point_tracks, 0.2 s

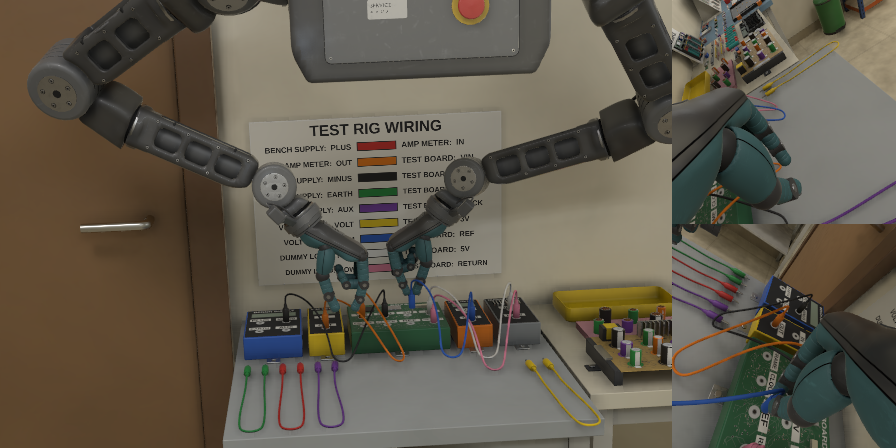R 132 114 1679, 5 97 23, -99 1 15, 0, tips 15 36 125, 17 53 126, 7 44 64, -10 43 57. L 15 128 1515, 4 99 16, -100 5 -4, 7, tips 15 -31 124, 15 -63 126, 6 -44 74, -10 -40 66. Base. Camera 610, -4 -97 -23
0: (407.0, 221.2, 1.652)
1: (414.6, 286.7, 1.677)
2: (403.4, 286.7, 1.680)
3: (0.015, 0.036, 0.125)
4: (0.017, 0.053, 0.126)
5: (0.007, 0.044, 0.064)
6: (-0.010, 0.043, 0.057)
10: (341.1, 228.8, 1.496)
11: (335.8, 302.7, 1.515)
12: (352.5, 301.9, 1.516)
13: (0.015, -0.031, 0.124)
14: (0.015, -0.063, 0.126)
15: (0.006, -0.044, 0.074)
16: (-0.010, -0.040, 0.066)
base: (0.000, 0.000, 0.000)

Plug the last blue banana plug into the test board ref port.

0: (407.5, 222.2, 1.652)
1: (414.6, 287.8, 1.677)
2: (403.4, 287.8, 1.680)
3: (0.016, 0.045, 0.122)
4: (0.018, 0.044, 0.122)
6: (-0.010, 0.042, 0.057)
10: (341.1, 228.8, 1.497)
11: (335.7, 302.7, 1.515)
12: (352.5, 301.9, 1.516)
